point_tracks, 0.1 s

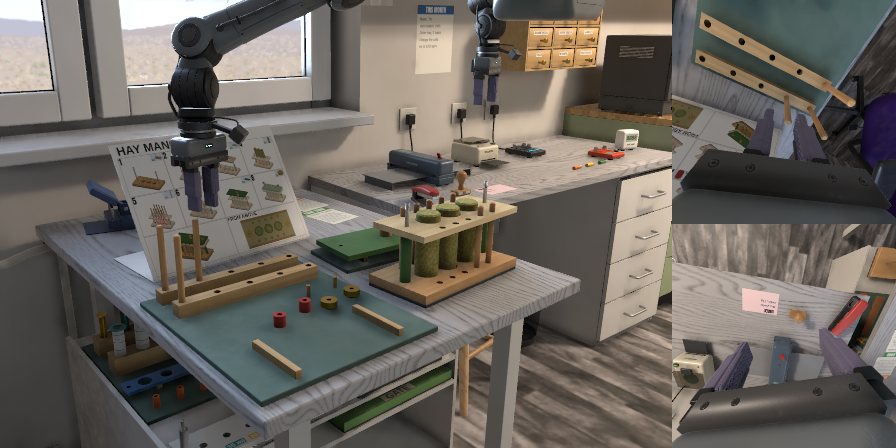R 446 -374 1872, 0 95 30, -57 25 -78, 94. L -246 -41 1159, 1 95 30, -58 24 -77, 30. Base. Camera 1253, 0 -95 -30
0: (487.0, 56.7, 1.836)
1: (491.2, 96.4, 1.917)
2: (476.7, 99.9, 1.828)
10: (197.6, 136.5, 1.124)
11: (192.0, 204.0, 1.140)
12: (212.1, 198.2, 1.179)
base: (0.000, 0.000, 0.000)

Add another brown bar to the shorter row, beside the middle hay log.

0: (487.6, 56.6, 1.836)
1: (491.8, 96.3, 1.917)
2: (477.3, 99.9, 1.828)
10: (198.6, 137.1, 1.124)
11: (193.1, 204.6, 1.141)
12: (213.1, 198.7, 1.179)
base: (0.016, 0.012, 0.000)
